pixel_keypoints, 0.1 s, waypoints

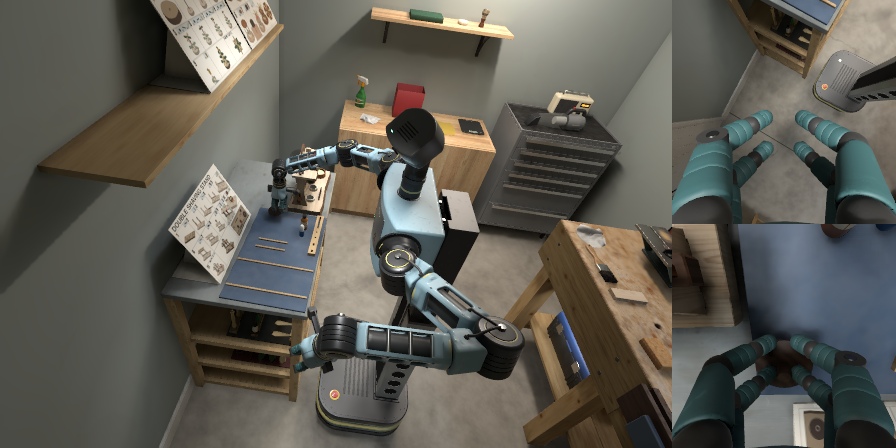R -264 -74 1666, -11 73 67, -14 66 -74, 12, tips 18 -14 131, 19 14 131, -19 15 131, -19 -15 131. L -64 319 854, -31 48 82, 90 -12 42, 21, tips 19 18 131, 19 -19 131, -19 -19 131, -19 18 131. Base. Camera 1155, 11 -73 -67

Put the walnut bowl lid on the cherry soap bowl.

R443445500444471503442479497t500500500i500501501m500496499r500504498 L487682500482692502464700499t500500500i500500500m500500500r500500500 B500500500
